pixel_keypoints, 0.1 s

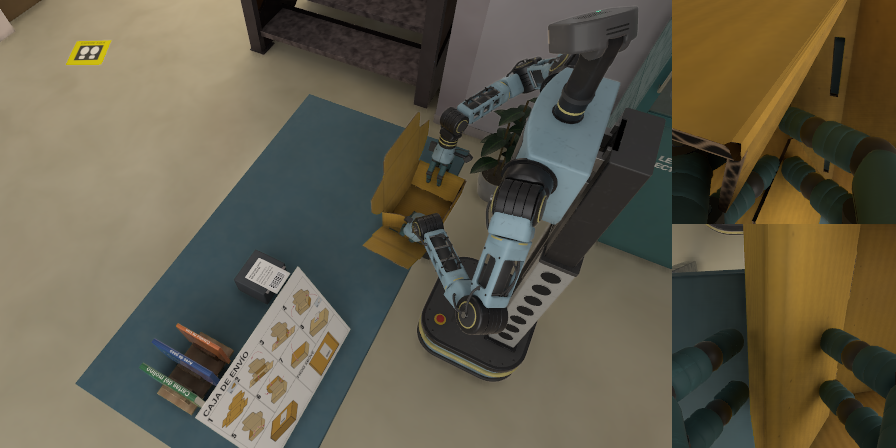R 346 -162 1615, -9 71 70, -49 58 -65, 43, tips 19 -31 131, 19 28 130, -19 31 131, -19 -31 131. L 243 11 1539, -7 2 100, -57 82 -5, 0, tips 18 3 129, 19 -10 131, -19 -9 132, -19 6 131. Base. Camera 2121, -4 -54 -84

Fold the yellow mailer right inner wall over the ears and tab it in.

R606390500602423502596437509t500504499i500494499m500492498r500507498 L582504501571507501575500501t502483491i499539471m500540468r499466476
